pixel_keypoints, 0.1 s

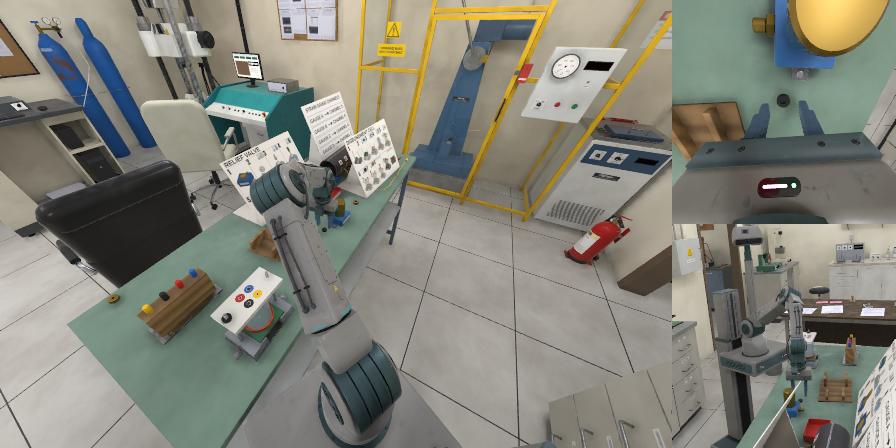R -51 -1 949, 1 74 67, 93 24 -28, 42. Base. Camera 1528, 0 -75 -66

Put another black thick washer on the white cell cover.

R486466505
